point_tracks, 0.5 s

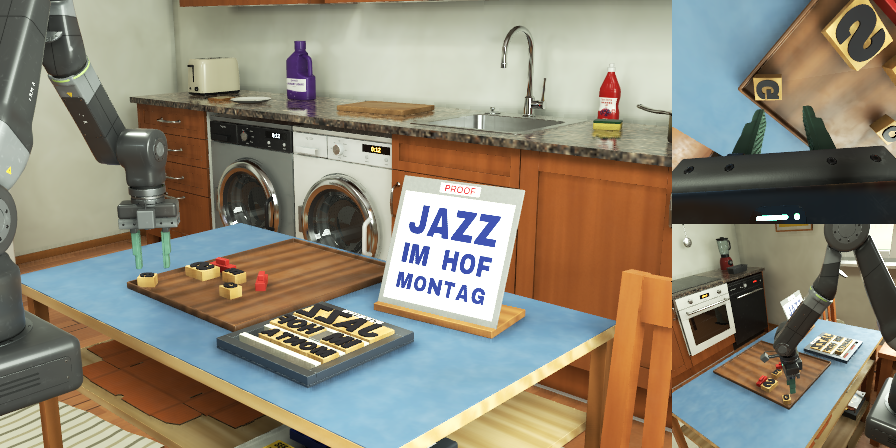R -359 74 1620, 2 97 25, 100 -4 5, 42. Base. Camera 530, -1 -97 -25
0: (147.1, 201.0, 1.590)
1: (135.9, 261.3, 1.618)
2: (167.9, 260.1, 1.621)
base: (0.000, 0.000, 0.000)

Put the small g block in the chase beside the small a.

0: (139.9, 200.0, 1.614)
1: (128.9, 259.0, 1.645)
2: (159.9, 258.7, 1.643)
